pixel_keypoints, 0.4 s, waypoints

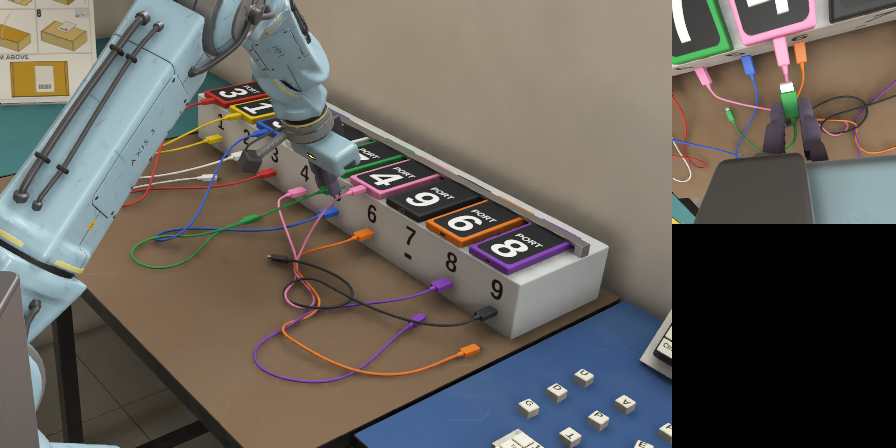R -16 -60 1305, 22 74 64, 62 40 -68, 14. Base. Camera 679, 6 -88 -47

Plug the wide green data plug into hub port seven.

R510408485524505482533514489 B500500500
